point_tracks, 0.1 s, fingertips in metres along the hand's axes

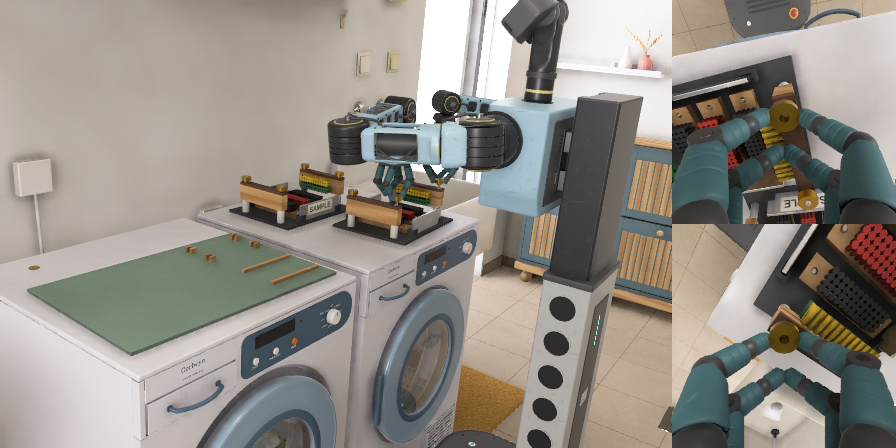R 303 -137 1945, -5 95 30, -100 -4 -5, 20, tips 18 -18 131, 19 19 130, -19 6 127, -19 -6 127. L 148 -79 1734, -6 95 30, -75 16 -65, 20, tips 18 18 130, 19 -18 130, -19 -6 126, -19 6 126. Base. Camera 1420, 6 -95 -30
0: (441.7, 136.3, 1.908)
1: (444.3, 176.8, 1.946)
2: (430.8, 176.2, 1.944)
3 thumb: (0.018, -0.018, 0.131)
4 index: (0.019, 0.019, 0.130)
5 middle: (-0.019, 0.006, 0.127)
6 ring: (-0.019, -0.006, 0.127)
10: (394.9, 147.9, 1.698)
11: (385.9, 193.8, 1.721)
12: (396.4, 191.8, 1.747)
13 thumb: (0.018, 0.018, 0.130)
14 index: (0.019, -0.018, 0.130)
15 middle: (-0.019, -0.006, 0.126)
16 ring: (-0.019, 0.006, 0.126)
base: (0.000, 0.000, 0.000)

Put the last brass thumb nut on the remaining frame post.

0: (441.6, 136.2, 1.908)
1: (441.7, 176.7, 1.945)
2: (433.2, 176.3, 1.944)
3 thumb: (0.018, -0.004, 0.126)
4 index: (0.018, -0.005, 0.120)
5 middle: (-0.019, -0.002, 0.123)
6 ring: (-0.019, 0.003, 0.123)
10: (394.9, 147.8, 1.698)
11: (387.8, 193.4, 1.726)
12: (394.4, 192.1, 1.742)
13 thumb: (0.018, 0.005, 0.125)
14 index: (0.019, 0.004, 0.121)
15 middle: (-0.019, 0.002, 0.123)
16 ring: (-0.019, -0.002, 0.123)
